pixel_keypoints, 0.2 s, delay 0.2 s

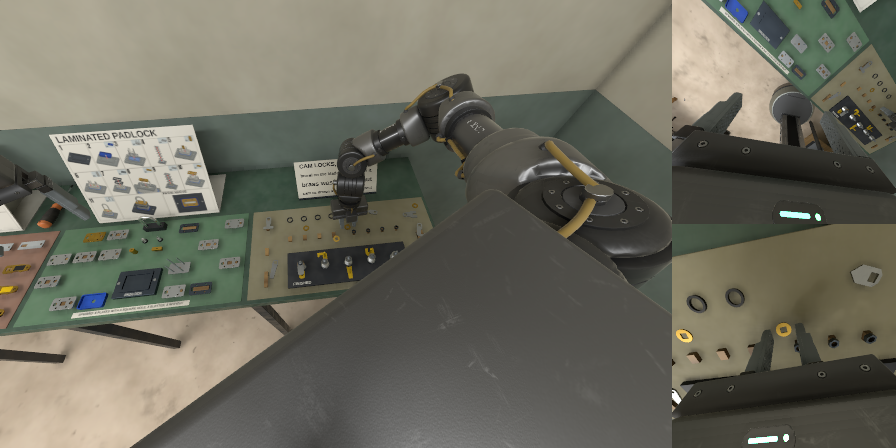R 41 -1 854, 0 53 85, 98 -16 10, 32. L -477 9 394, 0 53 84, 81 -49 31, 110. Head -36 58. Camera 744, 0 -53 -85

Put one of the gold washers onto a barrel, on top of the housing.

R512470512504502510518498510 L120430499249478499154539499 E500500
